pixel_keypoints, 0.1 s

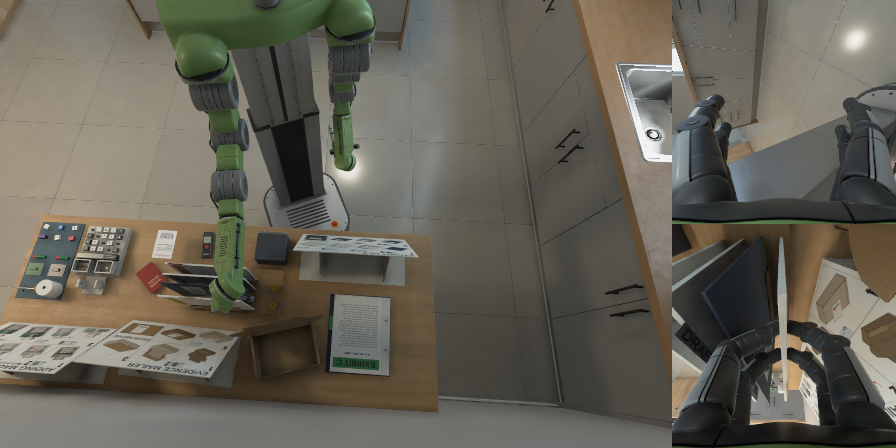R -381 255 1200, -34 32 88, -6 93 -36, 0, tips 18 -8 146, 18 7 146, -18 7 146, -18 -8 145. L 2 -407 1770, -15 -54 83, 17 81 56, 126, tips 19 74 147, 18 -74 146, -18 -74 147, -18 74 147. Base. Camera 2199, 0 -36 -93

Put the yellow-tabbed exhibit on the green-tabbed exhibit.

R388605498386606500385619497t500531479i500458467m500457466r500540468 L503389500502396500497354500t500500500i500500500m500500500r500500500
